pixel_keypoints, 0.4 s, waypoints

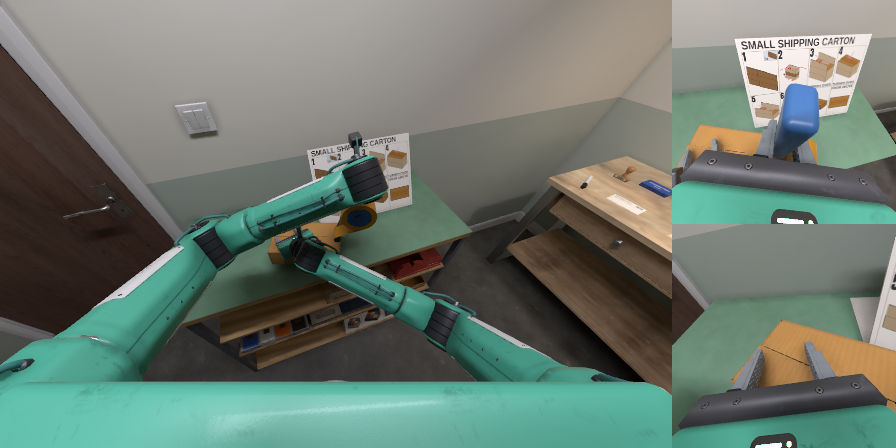R -170 40 773, -50 -22 84, 82 -42 38, 60. L 48 -110 630, -4 -13 99, 100 3 4, 22. Base. Head 0 48. Camera 691, 0 -67 -74

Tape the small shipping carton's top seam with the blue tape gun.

R464534512440528513461512513 L508442516510444511504444515 B500500500
